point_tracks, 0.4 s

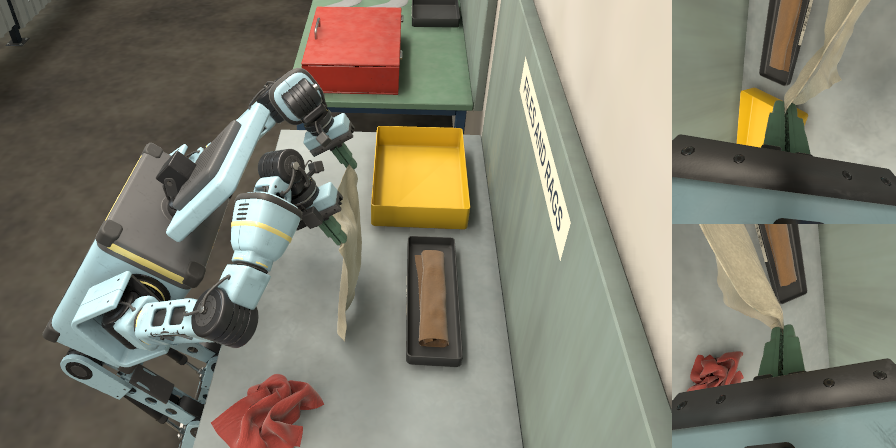R 7 29 1403, 55 67 50, 83 -37 -42, 2. L 36 -145 1607, 54 67 51, -84 37 41, 2. Base. Camera 1276, -3 -76 -65
0: (306.1, 197.6, 1.343)
1: (334.2, 238.4, 1.408)
2: (342.8, 234.6, 1.399)
10: (322.3, 126.6, 1.546)
11: (345.9, 165.1, 1.612)
12: (353.5, 161.4, 1.603)
base: (0.000, 0.000, 0.000)

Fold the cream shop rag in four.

0: (288.6, 201.8, 1.329)
1: (313.9, 238.9, 1.409)
2: (322.1, 236.4, 1.401)
10: (309.1, 120.5, 1.561)
11: (327.9, 163.7, 1.618)
12: (335.4, 160.8, 1.611)
